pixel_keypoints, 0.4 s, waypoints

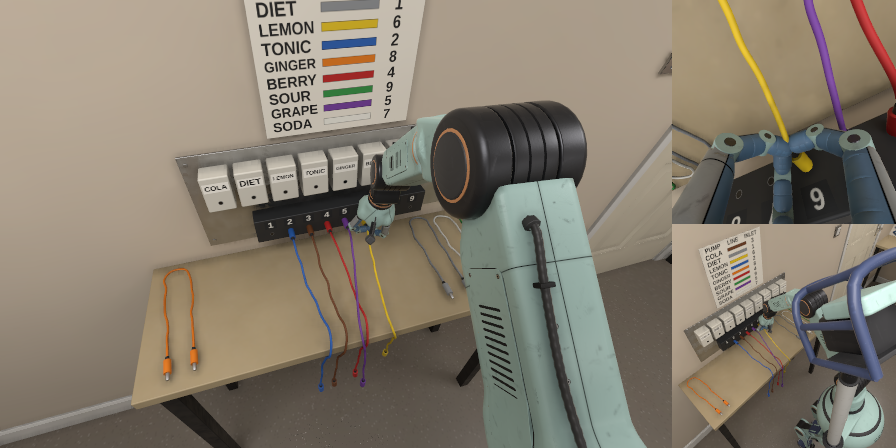R 89 16 857, -9 48 87, -71 -64 28, 0, tips 0 1 131, 10 7 132, -7 2 131. Base. Camera 1515, 0 -72 -69

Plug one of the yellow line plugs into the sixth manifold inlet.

R540476504535509510525495511t500518484i476485477m521490478 B500500500
